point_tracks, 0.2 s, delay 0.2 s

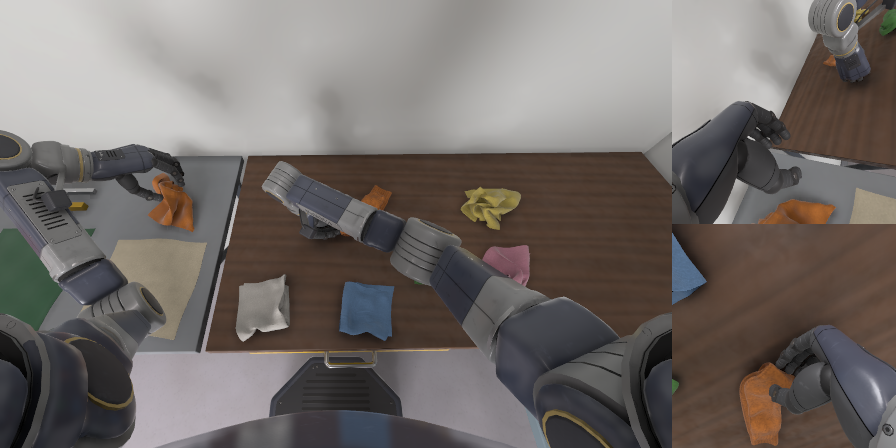R 9 6 745, 80 4 60, -49 60 62, 23, tips 15 28 124, 21 65 126, 4 66 125, -13 66 122, -28 68 110. L -371 -79 605, 19 39 90, -75 65 -12, 40, tips 15 -19 125, 21 -74 126, 4 -75 125, -12 -75 122, -28 -77 109. Base. Head 0 57. Camera 1470, 0 -54 -84
0: (299.3, 223.6, 0.674)
1: (342.1, 220.5, 0.732)
2: (334.3, 229.9, 0.758)
3: (0.015, 0.028, 0.124)
4: (0.021, 0.065, 0.126)
5: (0.004, 0.066, 0.125)
6: (-0.013, 0.066, 0.122)
7: (-0.028, 0.068, 0.110)
10: (117.5, 153.4, 0.497)
11: (155.5, 195.8, 0.601)
12: (177.9, 178.7, 0.608)
13: (0.015, -0.019, 0.125)
14: (0.021, -0.074, 0.126)
15: (0.004, -0.075, 0.125)
16: (-0.012, -0.075, 0.122)
17: (-0.028, -0.077, 0.109)
base: (0.000, 0.000, 0.000)
head: (-0.001, 1.001)

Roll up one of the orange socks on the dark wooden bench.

0: (295.1, 222.9, 0.666)
1: (338.0, 221.1, 0.728)
2: (329.7, 230.5, 0.753)
4: (0.021, 0.066, 0.125)
5: (0.004, 0.065, 0.125)
7: (-0.028, 0.067, 0.110)
10: (117.5, 153.4, 0.497)
11: (155.6, 195.7, 0.601)
12: (177.9, 178.8, 0.608)
16: (-0.012, -0.076, 0.122)
17: (-0.028, -0.078, 0.109)
